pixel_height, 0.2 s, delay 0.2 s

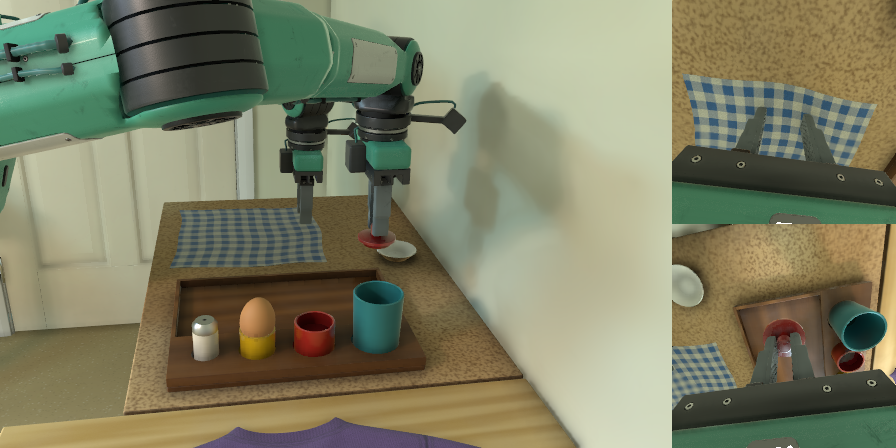R 66 328 783, 1 100 0, 18 0 -98, 16. L -45 420 1045, -2 100 0, 15 0 -99, 41. Base. Camera 462, 1 39 92, 100 -3 0

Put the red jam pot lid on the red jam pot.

R341225160500500501493 L303211042 B500500500
